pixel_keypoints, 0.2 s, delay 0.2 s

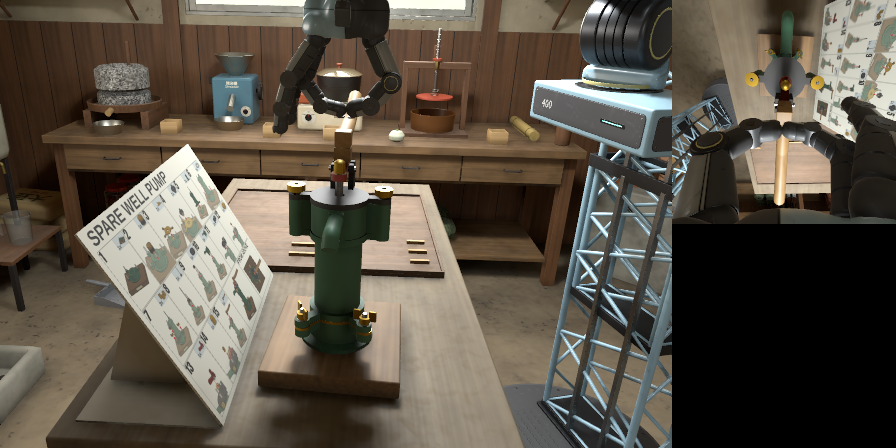R 12 -153 782, -2 93 38, -99 -6 11, 0, tips 0 -14 156, 30 85 180, 0 7 159, -30 85 180. Base. Camera 1392, 2 -93 -37

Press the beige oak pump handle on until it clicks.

R508205502526341500487338505t500483501i500538479m500522501r500538479 B500500500
